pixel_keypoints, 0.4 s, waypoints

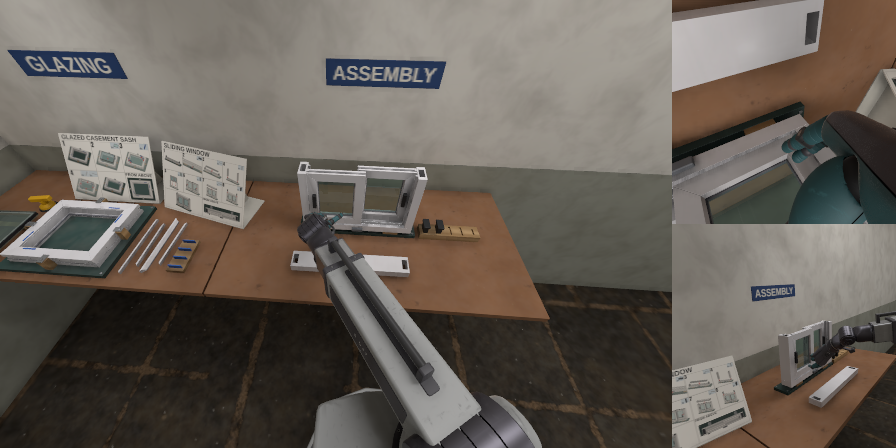R -23 -13 944, 55 -36 75, -70 29 65, 89, tips 15 -5 122, 24 99 120, 6 100 123, -9 31 78, -19 33 71. Base. Head 5 48. Camera 873, 0 -67 -74

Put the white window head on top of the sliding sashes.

R475506502508503514484502505t500500500i500500500m501500500r501500500l500500500 B500500500
